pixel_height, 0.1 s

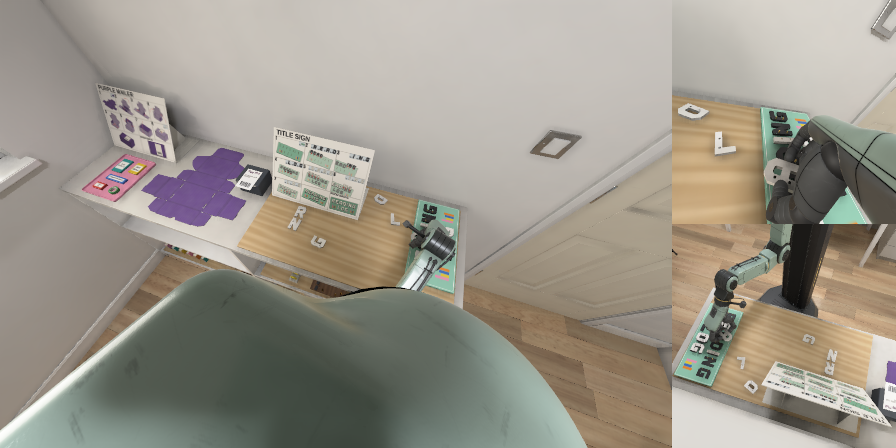R 323 774 412, -17 97 19, 75 0 66, 20, tips 22 30 129, 23 83 131, 8 54 76, -13 51 67. Base. Head 41 58. Camera 843, 0 85 52, 100 0 0

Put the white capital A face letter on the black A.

R420239068500482500485t500509497i501491496m500500500r500500500 B500500500
